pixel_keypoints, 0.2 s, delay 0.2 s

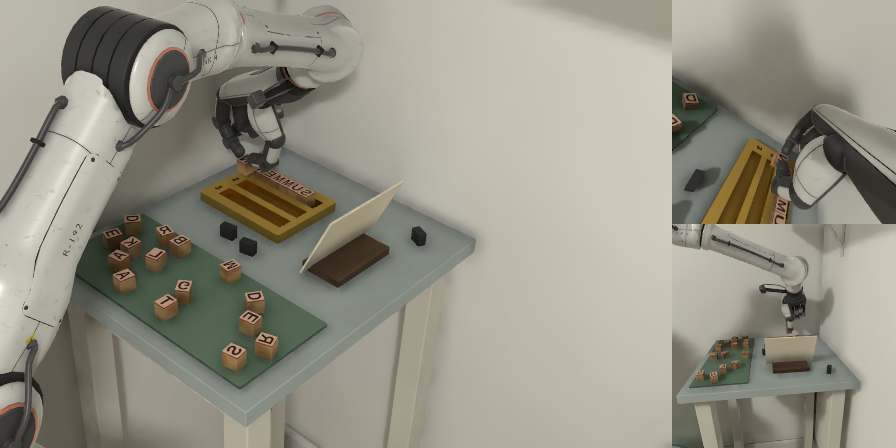R -142 -102 1412, -8 78 62, -71 -48 52, 4, tips 25 48 154, 26 83 157, 9 64 89, -14 60 80, -31 60 73. Camera 769, 6 -83 -55

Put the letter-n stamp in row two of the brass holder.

R414314504416413505408405503t501504498i500496498m500500500r500500500l501500500
